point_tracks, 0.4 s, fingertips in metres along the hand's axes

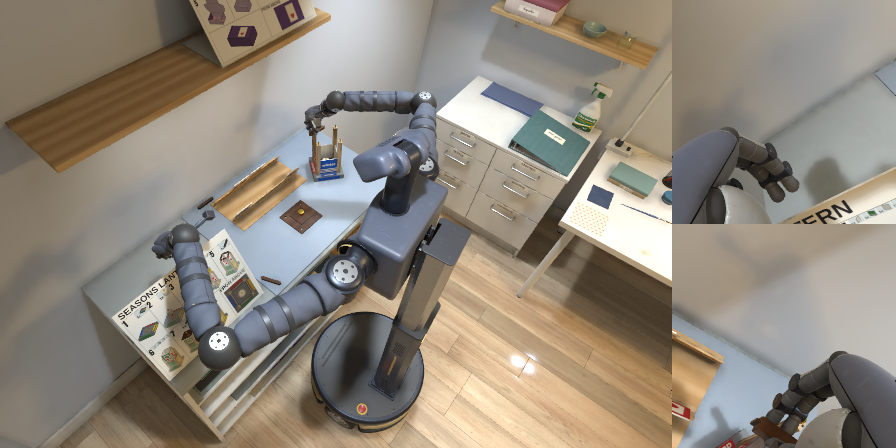R -91 -378 1723, -4 61 79, -68 -60 42, 7, tips 15 35 124, 24 58 125, 6 57 125, -10 43 55, -22 42 51. L -473 95 1283, -4 61 79, 84 45 -31, 25, tips 15 -27 124, 24 -67 125, 7 -67 125, -10 -41 66, -22 -39 59. Base. Camera 1415, 4 -61 -79
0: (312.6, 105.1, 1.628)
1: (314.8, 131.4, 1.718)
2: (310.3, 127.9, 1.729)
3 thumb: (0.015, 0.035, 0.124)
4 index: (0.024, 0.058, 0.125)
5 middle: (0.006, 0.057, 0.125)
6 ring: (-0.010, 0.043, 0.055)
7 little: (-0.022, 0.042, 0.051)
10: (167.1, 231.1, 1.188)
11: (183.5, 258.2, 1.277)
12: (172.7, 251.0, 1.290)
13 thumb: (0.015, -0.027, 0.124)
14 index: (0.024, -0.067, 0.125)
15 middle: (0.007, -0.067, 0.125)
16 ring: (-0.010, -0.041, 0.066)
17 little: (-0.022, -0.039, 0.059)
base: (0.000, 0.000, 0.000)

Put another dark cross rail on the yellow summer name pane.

0: (319.7, 97.5, 1.687)
1: (319.9, 122.9, 1.777)
2: (318.5, 119.9, 1.788)
3 thumb: (0.016, 0.048, 0.120)
4 index: (0.023, 0.051, 0.123)
5 middle: (0.006, 0.052, 0.122)
6 ring: (-0.010, 0.044, 0.055)
7 little: (-0.021, 0.042, 0.051)
10: (166.9, 231.2, 1.188)
11: (183.4, 258.3, 1.277)
12: (172.5, 251.1, 1.291)
13 thumb: (0.015, -0.026, 0.125)
17 little: (-0.021, -0.039, 0.060)
